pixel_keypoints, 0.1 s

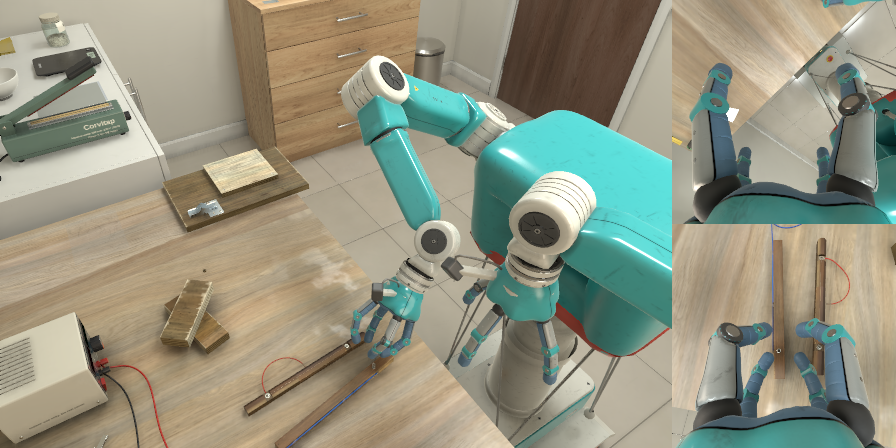R 61 208 836, -50 85 20, -4 -25 97, 39, tips 0 -27 123, 26 0 123, 0 26 123, -26 0 123. L 228 148 646, 1 75 66, -51 -57 65, 126, tips 0 73 123, 73 0 123, 0 -73 123, -73 0 123. Camera 797, -1 -74 -67

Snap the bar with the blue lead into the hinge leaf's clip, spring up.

R569597502537696497532669503t500500500i501500500m500501500r499500500 L691572500
